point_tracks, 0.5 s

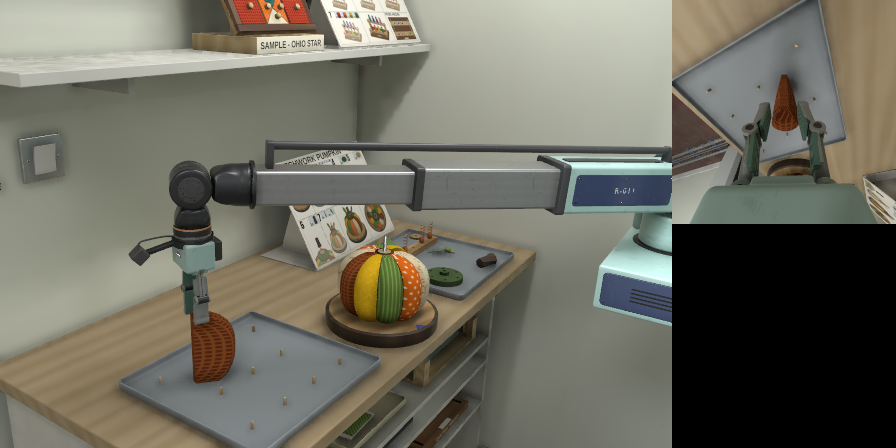R -246 151 1150, -2 95 31, -55 -28 79, 35. Base. Camera 661, 2 -95 -32
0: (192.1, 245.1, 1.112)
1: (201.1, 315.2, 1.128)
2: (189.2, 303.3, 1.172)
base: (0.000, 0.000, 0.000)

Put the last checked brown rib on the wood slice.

0: (192.0, 235.5, 1.107)
1: (197.1, 302.3, 1.136)
2: (192.8, 298.0, 1.152)
